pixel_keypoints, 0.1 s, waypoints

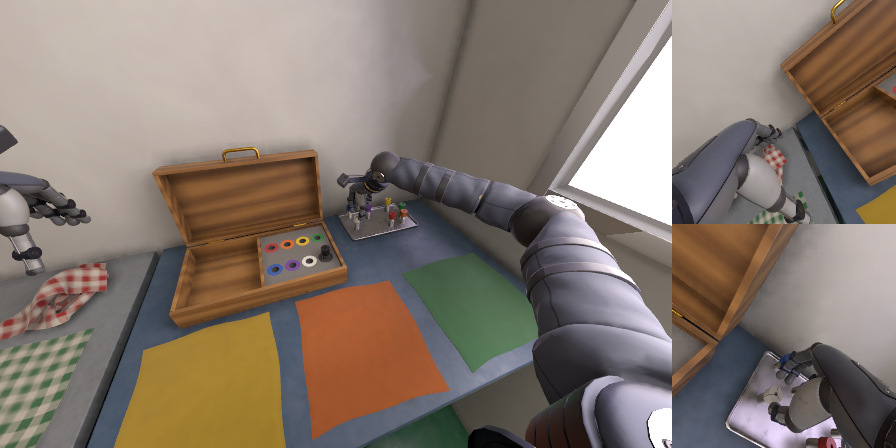R 69 -36 724, 0 80 61, -33 -57 75, 32, tips 15 24 124, 24 71 126, 6 72 125, -10 40 66, -22 39 59. L -423 23 342, 0 80 61, 34 57 -75, 96, tips 15 12 123, 21 -106 124, 4 -106 125, -13 -107 122, -28 -104 102. Base. Head -20 37. Camera 480, 0 -80 -61

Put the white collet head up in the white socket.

R523434507524490511518480501t500500500i500499500m500500500r500500500l500500500 L152408500t500500500i500500500m500500500 B500500500 E500501
